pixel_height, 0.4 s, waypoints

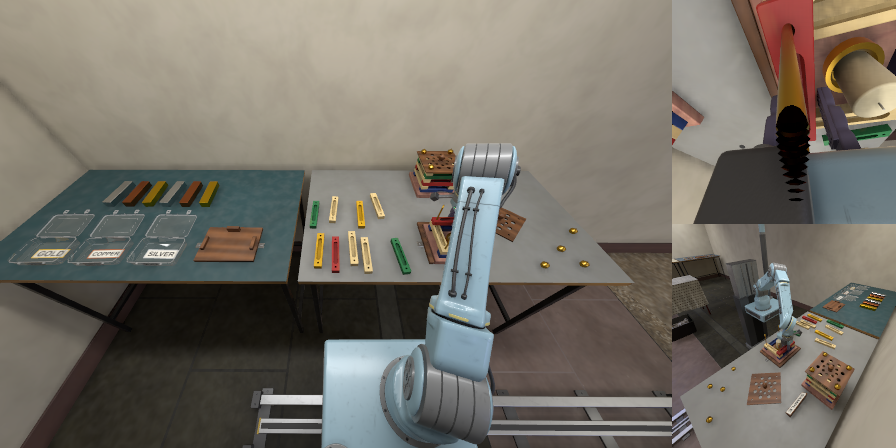R 450 634 597, -1 100 0, -1 0 -100, 33. Base. Camera 712, 0 75 66, 100 0 0

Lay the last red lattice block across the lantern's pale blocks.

R453204147500492500500 B500500500
